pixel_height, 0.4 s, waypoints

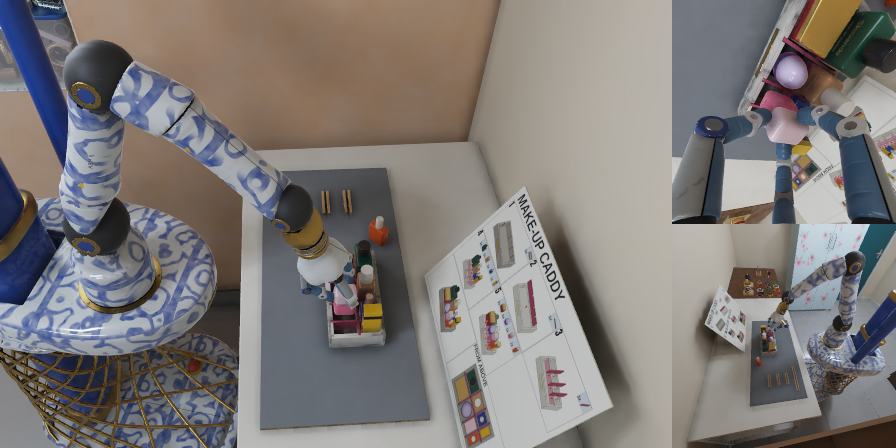R 28 940 647, 35 94 2, 93 -35 7, 32, tips 0 -23 146, 21 12 146, -21 12 146. Base. Camera 1049, 1 76 65, 100 -2 0

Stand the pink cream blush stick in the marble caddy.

R341299085500500500485t500508497i489495496m511496496 B500500500
